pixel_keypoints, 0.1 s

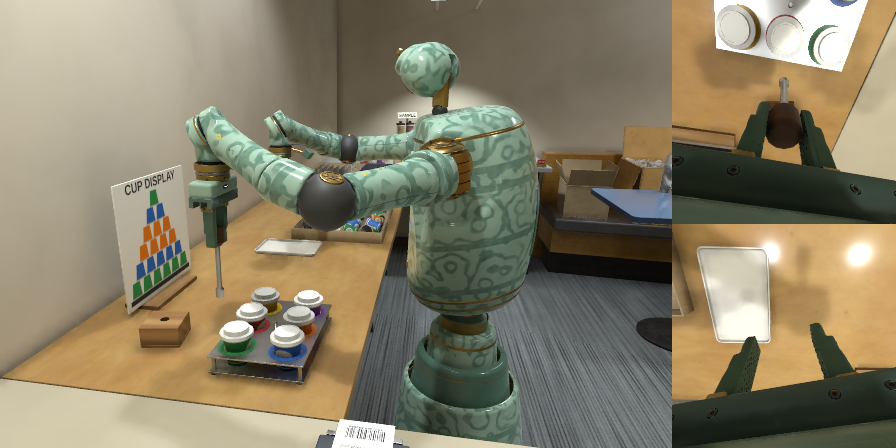R -162 -80 1439, 1 96 27, 5 27 -96, 55. L -236 29 950, -2 96 27, -24 26 -93, 31. Base. Camera 518, -1 -96 -28

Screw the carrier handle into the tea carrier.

R444399500446455500445463500 L403432493402527497411517490 B500500500
